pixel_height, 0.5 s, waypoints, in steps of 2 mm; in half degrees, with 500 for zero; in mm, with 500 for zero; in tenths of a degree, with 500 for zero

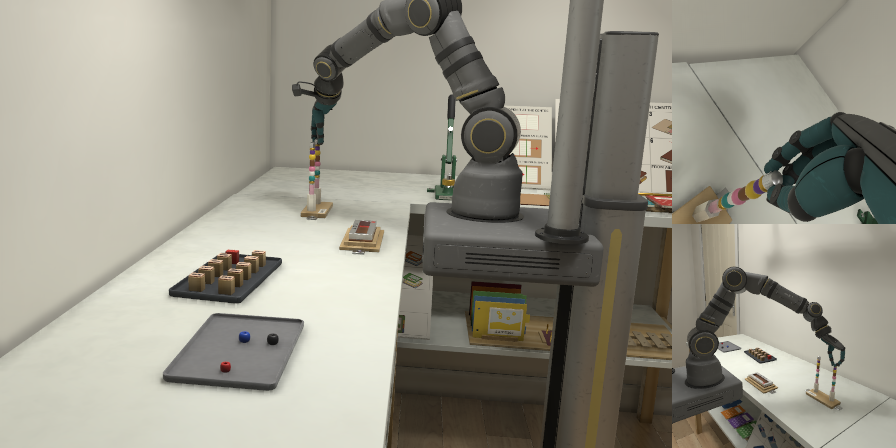R -36 203 1754, -1 100 0, -11 0 99, 0, tips 8 34 103, 21 51 105, 5 43 104. Base. Camera 1174, 1 23 97, 100 -3 0

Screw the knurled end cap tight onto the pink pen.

R318139486500412499510t501494501i500506500m500508500 B500500500
